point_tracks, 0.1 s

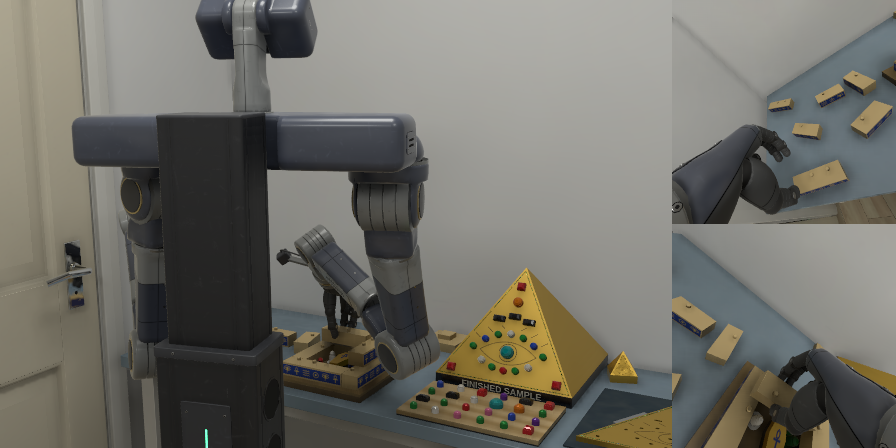R 10 229 1753, 1 99 17, 53 -15 83, 29, tips 15 25 124, 24 70 125, 6 70 125, -10 43 56, -22 42 51. L -349 178 1786, 2 98 18, -30 18 -94, 42, tips 14 -18 124, 24 -75 125, 6 -75 126, -10 -41 66, -22 -39 60. Base. Camera 1423, -2 -98 -18
0: (338.9, 274.6, 1.733)
1: (333.5, 331.4, 1.733)
2: (345.4, 325.5, 1.774)
3: (0.015, 0.025, 0.124)
4: (0.024, 0.070, 0.125)
5: (0.006, 0.070, 0.125)
6: (-0.010, 0.043, 0.056)
7: (-0.022, 0.042, 0.051)
10: (174.4, 250.3, 1.764)
11: (170.5, 307.1, 1.757)
12: (184.1, 299.6, 1.814)
13: (0.014, -0.018, 0.124)
14: (0.024, -0.075, 0.125)
15: (0.006, -0.075, 0.126)
16: (-0.010, -0.041, 0.066)
17: (-0.022, -0.039, 0.060)
base: (0.000, 0.000, 0.000)

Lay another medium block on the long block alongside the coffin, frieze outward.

0: (338.9, 276.3, 1.733)
1: (335.4, 332.3, 1.738)
2: (343.7, 328.1, 1.767)
3: (0.018, 0.055, 0.114)
4: (0.022, 0.054, 0.121)
5: (0.006, 0.055, 0.120)
7: (-0.021, 0.041, 0.052)
10: (174.3, 250.3, 1.764)
11: (170.4, 307.2, 1.757)
12: (184.0, 299.6, 1.814)
14: (0.024, -0.074, 0.125)
15: (0.006, -0.074, 0.126)
16: (-0.010, -0.041, 0.065)
17: (-0.021, -0.039, 0.060)
